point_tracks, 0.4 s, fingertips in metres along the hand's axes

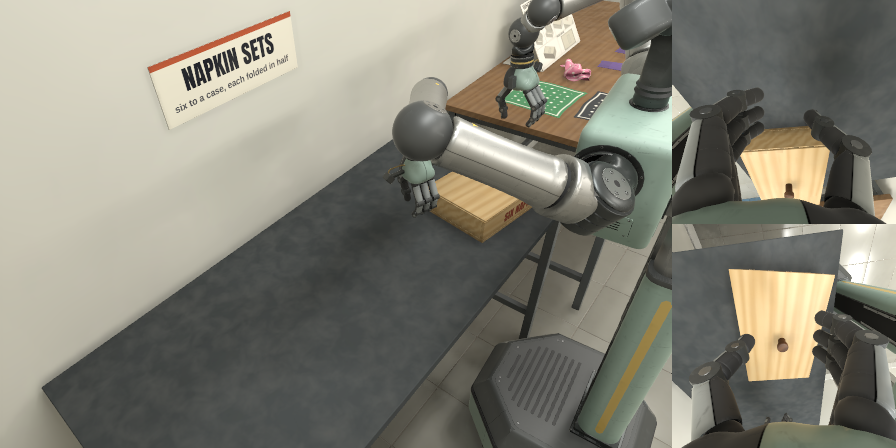R 527 -312 1385, 16 81 56, 70 32 -65, 69, tips 0 -44 145, 23 43 147, 0 42 147, -23 42 146. L 206 -57 1256, 9 76 65, -47 -54 70, 46, tips 0 33 145, 23 -31 147, 0 -31 147, -23 -31 147. Base. Camera 934, -9 -76 -64
0: (520.1, 74.0, 1.317)
1: (503.3, 112.4, 1.414)
2: (532.4, 117.6, 1.357)
3 thumb: (0.000, -0.044, 0.145)
4 index: (0.023, 0.043, 0.147)
5 middle: (0.000, 0.042, 0.147)
6 ring: (-0.023, 0.042, 0.146)
10: (414.6, 162.9, 1.179)
11: (406.4, 194.9, 1.279)
12: (421.4, 207.8, 1.233)
13 thumb: (0.000, 0.033, 0.145)
14 index: (0.023, -0.031, 0.147)
15 middle: (0.000, -0.031, 0.147)
16 ring: (-0.023, -0.031, 0.147)
base: (0.000, 0.000, 0.000)

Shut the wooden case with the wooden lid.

done
